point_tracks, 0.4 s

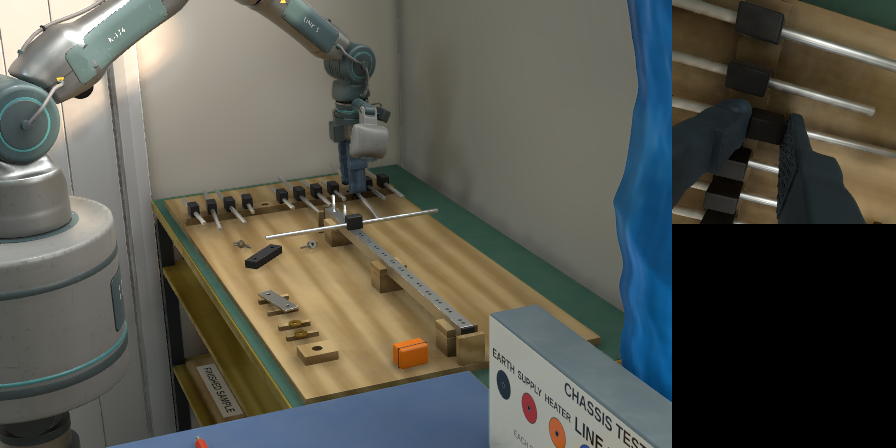R 41 -75 2198, 6 93 36, 32 33 -89, 27. Base. Camera 707, -5 -94 -33
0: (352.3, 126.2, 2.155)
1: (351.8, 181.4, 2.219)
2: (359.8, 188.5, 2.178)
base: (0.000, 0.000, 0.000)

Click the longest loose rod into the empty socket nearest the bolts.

0: (352.3, 123.1, 2.152)
1: (352.6, 179.4, 2.211)
2: (358.4, 184.6, 2.181)
